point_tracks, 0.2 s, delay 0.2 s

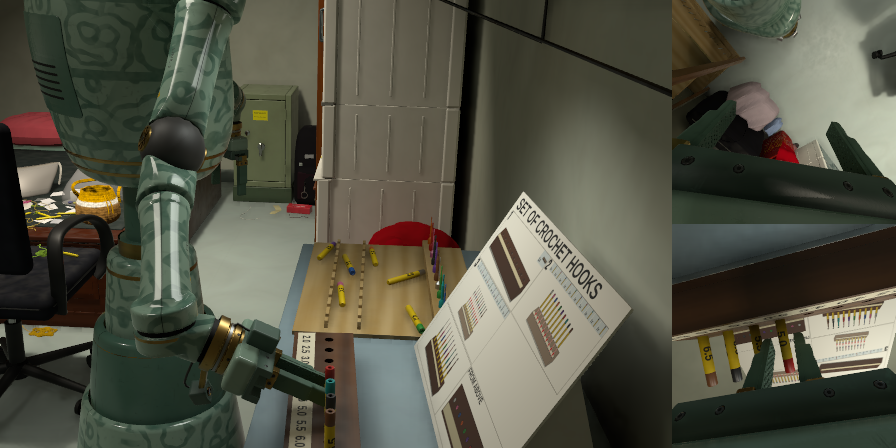R -17 205 943, 90 42 14, -1 -30 95, 24. L -258 -95 1822, -2 95 31, -62 -26 74, 110. Base. Camera 566, 2 -95 -31
0: (232.3, 350.3, 0.926)
1: (320.8, 397.4, 0.922)
2: (321.0, 379.2, 0.964)
10: (226.5, 134.3, 1.785)
11: (213.9, 177.7, 1.870)
12: (241.7, 189.7, 1.774)
base: (0.000, 0.000, 0.000)

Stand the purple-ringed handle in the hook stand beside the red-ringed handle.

0: (222.3, 335.1, 0.925)
1: (310.9, 381.8, 0.923)
2: (311.0, 364.2, 0.965)
10: (226.5, 134.3, 1.785)
11: (213.9, 177.8, 1.871)
12: (241.8, 189.7, 1.774)
